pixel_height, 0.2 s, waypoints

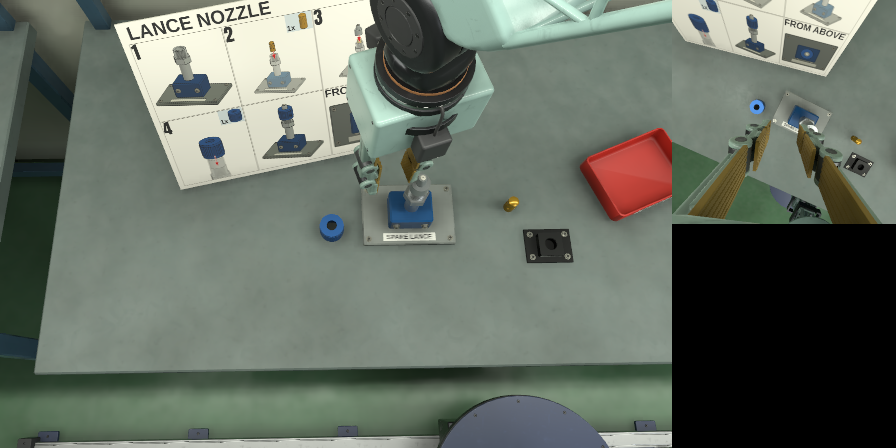R 75 669 281, -2 100 0, 95 2 32, 45. Camera 894, 0 96 30, 100 0 0

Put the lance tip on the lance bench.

R420165222499500498500
